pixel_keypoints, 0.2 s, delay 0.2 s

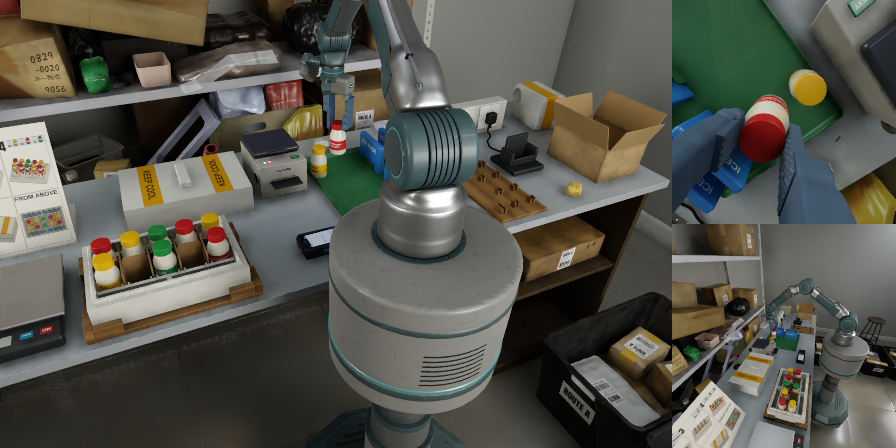R -10 -295 1493, -1 81 59, -86 -31 41, 37. Base. Camera 790, 1 -81 -58

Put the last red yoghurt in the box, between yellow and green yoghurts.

R482259441490327445474321443 B500500500
